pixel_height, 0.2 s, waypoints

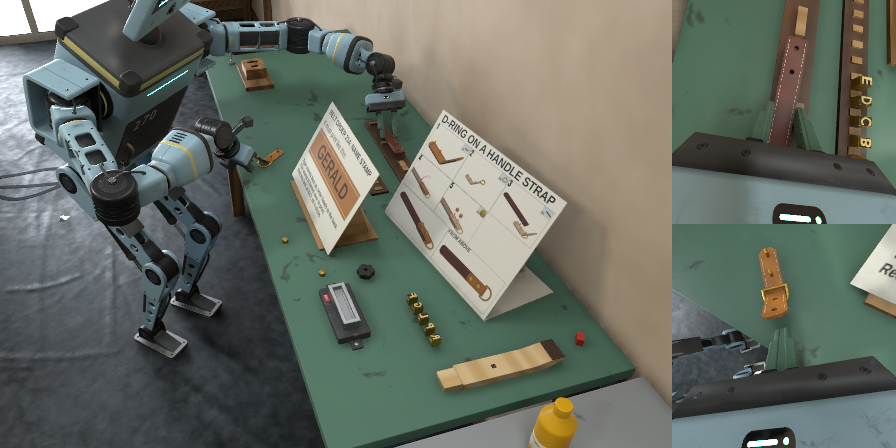R -244 939 1420, 30 82 48, 85 0 -53, 0. L 159 936 1599, 13 80 -59, -98 0 -22, 29. Base. Camera 967, 0 63 78, 100 0 0

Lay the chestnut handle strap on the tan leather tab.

R248167029 L388126056500501500471
